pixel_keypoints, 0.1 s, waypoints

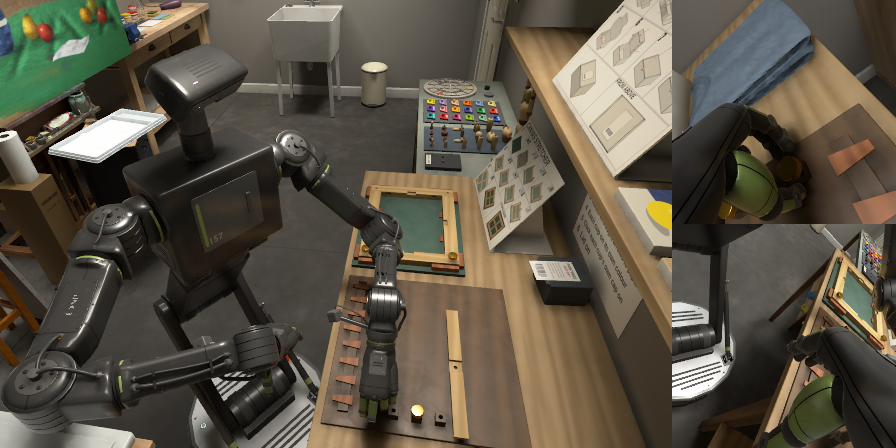R -124 288 893, 3 79 62, 11 -62 78, 96, tips 15 -12 123, 21 106 124, 4 106 125, -13 107 122, -28 104 102. L 73 384 937, 3 79 61, 16 -61 78, 34, tips 15 -22 124, 24 -72 126, 6 -71 125, -10 -40 66, -21 -39 60. Base. Camera 926, -3 -79 -61

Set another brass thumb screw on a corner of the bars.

R431650501432745500445672500t500500500r500500500 L534714501534748499531778504t500497500i500503500m500503500r500499499l500500500 B500500500
